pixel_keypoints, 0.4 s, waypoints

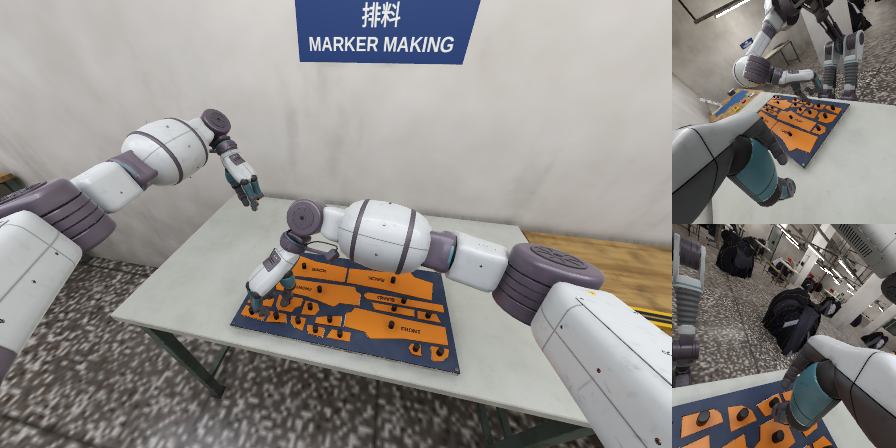R -156 208 584, -6 80 60, -82 30 -49, 15, tips 21 33 154, 23 82 155, 9 56 90. L -285 -68 763, 6 81 59, -80 -32 51, 13, tips 21 -35 154, 23 -81 155, 9 -54 92. Base. Camera 603, 0 -78 -63

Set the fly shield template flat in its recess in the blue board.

R458541471470587482451600466t500487500i498514499m500500502 L403417500411466500417470500t500500500i500500500m499500500 B499499500
